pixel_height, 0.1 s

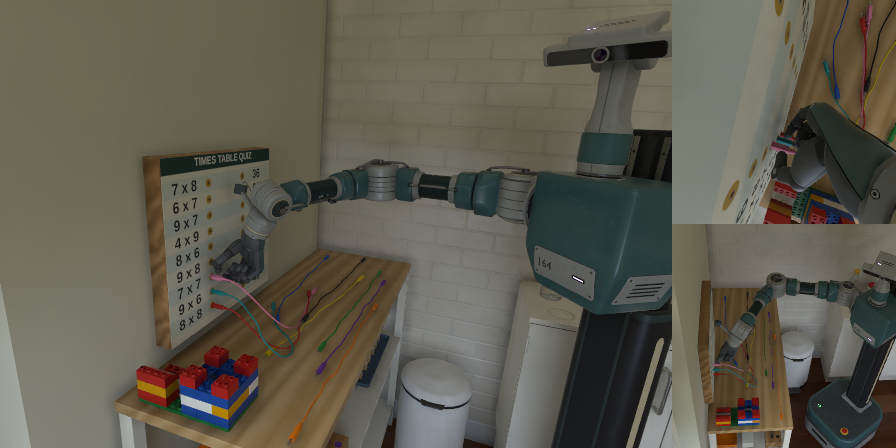R -250 358 820, -69 61 -39, 24 70 67, 11, tips 17 29 107, 18 65 108, 7 44 74, -10 40 65, -21 40 59. Base. Camera 511, 1 26 97, 100 -5 0

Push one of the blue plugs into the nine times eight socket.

R230272164507486502499t500501499i500500500m500500499r500500501l500499501 B500500500
